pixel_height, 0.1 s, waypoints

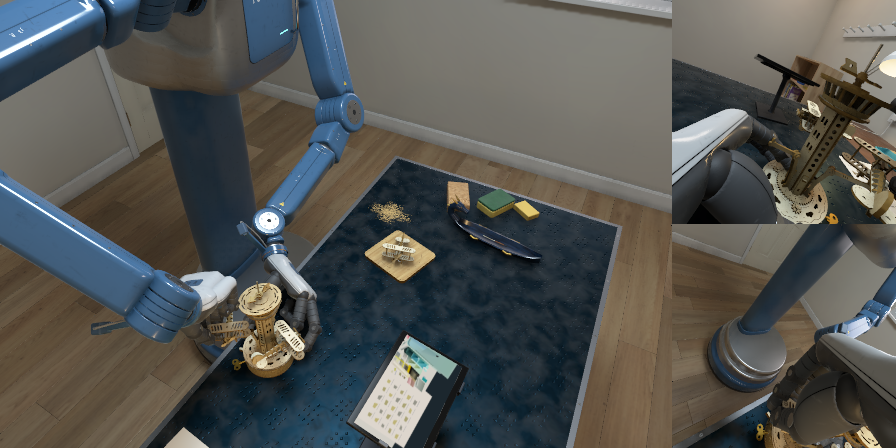R -257 795 555, 10 99 1, -5 0 100, 0, tips 21 57 176, 34 71 178, 8 76 177, -14 61 79, -31 59 72. L -146 891 606, -32 49 -81, -91 9 41, 86, tips 21 -4 177, 34 -95 178, 9 -126 178, -14 -61 80, -31 -59 73. Camera 932, -1 67 74, 100 1 0

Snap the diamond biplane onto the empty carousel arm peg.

R208332135500500501501t502514495i497491496m500496499r500500500l501500501 L271339040501499501486t500482500i499510497m500507500r500500500l501501501
